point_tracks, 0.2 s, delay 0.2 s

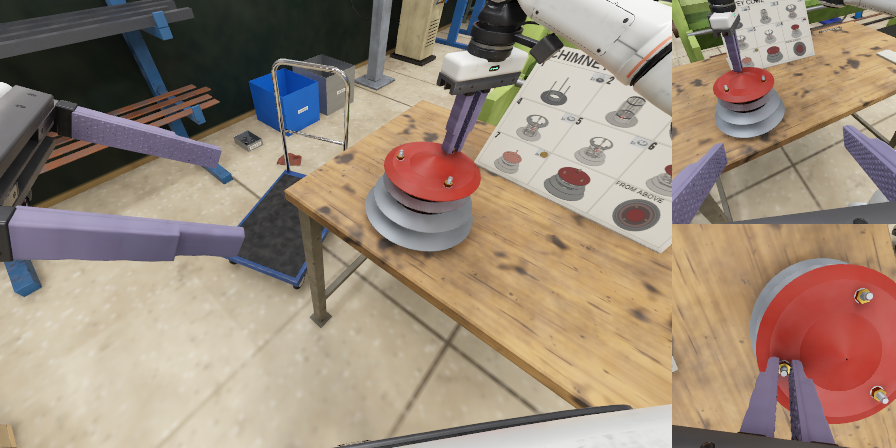R 238 -162 553, 0 65 76, -94 26 -22, 12. L -114 -31 255, 79 10 60, 41 64 -65, 128. Base. Camera 471, 0 -65 -76
0: (475.3, 82.3, 0.461)
1: (458.5, 142.2, 0.556)
2: (445.2, 145.2, 0.549)
10: (24.4, 158.3, 0.183)
11: (224.8, 244.2, 0.206)
12: (205.8, 152.5, 0.303)
base: (0.000, 0.000, 0.000)

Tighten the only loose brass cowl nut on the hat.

0: (475.5, 81.8, 0.460)
1: (459.3, 145.4, 0.547)
2: (445.0, 141.2, 0.557)
10: (24.4, 158.4, 0.183)
11: (224.8, 244.3, 0.206)
12: (205.8, 152.6, 0.303)
